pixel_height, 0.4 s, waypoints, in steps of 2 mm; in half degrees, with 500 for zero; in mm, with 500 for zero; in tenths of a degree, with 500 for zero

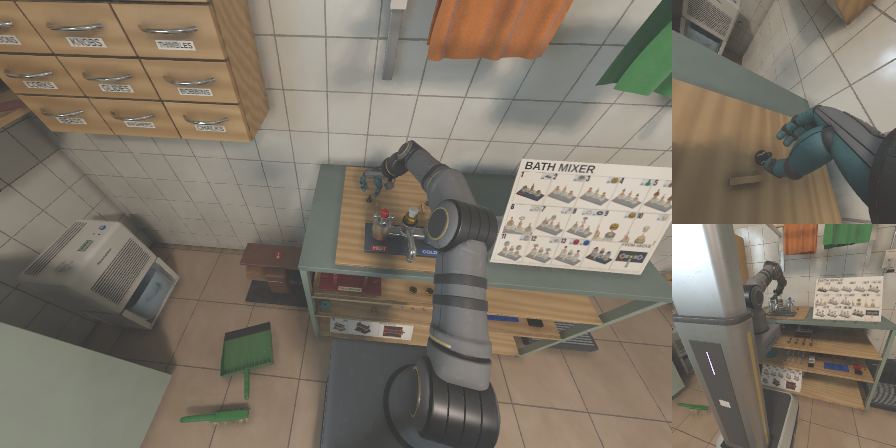R 118 584 627, 0 100 0, -74 0 67, 30, tips 12 18 104, 18 61 105, 3 61 105. Base. Camera 1405, 0 77 63, 100 0 0

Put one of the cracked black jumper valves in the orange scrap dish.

R369194401500500500486t500507500i500491500m500492500 B500500500
